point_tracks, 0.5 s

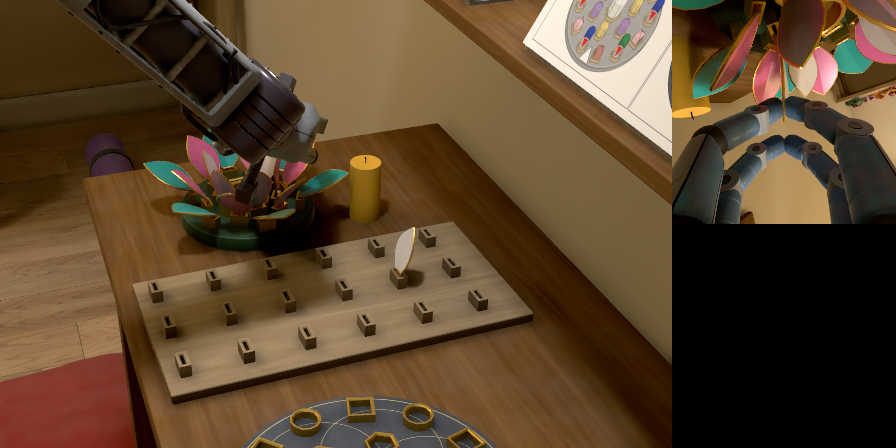R -57 -108 1245, 9 -1 100, -94 -34 8, 0, tips 18 -7 147, 18 7 147, -18 6 147, -18 -6 147. Base. Camera 678, 0 -85 -52
0: (271.5, 122.0, 1.125)
1: (294.4, 133.8, 1.244)
2: (278.5, 128.2, 1.246)
3: (0.018, -0.007, 0.147)
4: (0.018, 0.007, 0.147)
5: (-0.018, 0.006, 0.147)
6: (-0.018, -0.006, 0.147)
base: (0.000, 0.000, 0.000)

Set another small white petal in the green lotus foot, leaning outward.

0: (276.0, 124.0, 1.125)
1: (294.8, 134.5, 1.245)
2: (278.8, 128.7, 1.246)
3: (0.018, 0.000, 0.144)
4: (0.018, -0.003, 0.143)
5: (-0.018, -0.003, 0.143)
6: (-0.018, 0.004, 0.143)
